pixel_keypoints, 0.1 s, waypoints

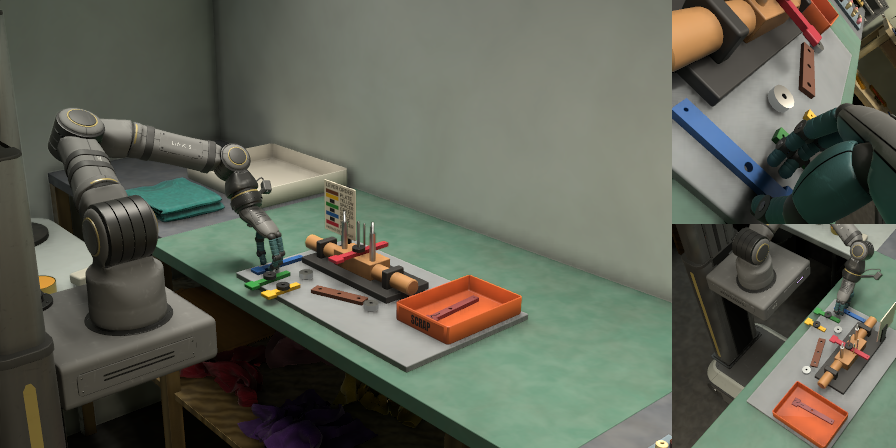R -136 78 1781, 1 94 34, 61 27 -74, 24, tips 13 21 104, 20 57 105, 6 58 105. Base. Camera 711, -1 -94 -34

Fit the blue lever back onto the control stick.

R430463498425541499439553496t499500500i500500500m500500500 B501500500
